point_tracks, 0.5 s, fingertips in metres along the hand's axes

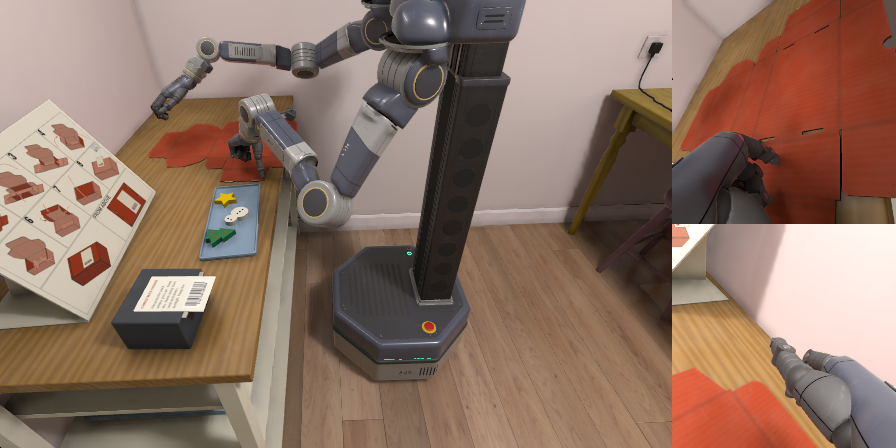R -499 -327 1158, -8 88 46, -88 16 -44, 0, tips 64 95 79, 23 81 105, 5 84 111, -13 78 106, -31 69 91. L -242 -168 1068, -3 79 61, 56 52 -64, 71, tips 16 11 123, 16 -106 123, 6 -44 75, -10 -40 66, -21 -39 60. Base. Camera 1310, -2 -78 -63
0: (172.3, 79.3, 1.102)
1: (180.6, 119.6, 1.162)
2: (173.8, 119.8, 1.153)
3 thumb: (0.064, 0.095, 0.079)
4 index: (0.023, 0.081, 0.105)
5 middle: (0.005, 0.084, 0.111)
6 ring: (-0.013, 0.078, 0.106)
7 little: (-0.031, 0.069, 0.091)
10: (247.1, 126.4, 0.995)
11: (258.6, 172.2, 1.039)
12: (245.7, 159.3, 1.098)
13 thumb: (0.016, 0.011, 0.123)
14 index: (0.016, -0.106, 0.123)
15 middle: (0.006, -0.044, 0.075)
16 ring: (-0.010, -0.040, 0.066)
17 little: (-0.021, -0.039, 0.060)
base: (0.000, 0.000, 0.000)

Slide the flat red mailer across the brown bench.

0: (166.3, 83.7, 1.093)
1: (175.1, 124.1, 1.152)
2: (168.2, 124.3, 1.143)
4 index: (0.023, 0.080, 0.105)
7 little: (-0.032, 0.069, 0.091)
10: (265.4, 128.0, 0.988)
11: (279.5, 172.9, 1.036)
12: (262.5, 161.2, 1.090)
13 thumb: (0.015, 0.011, 0.123)
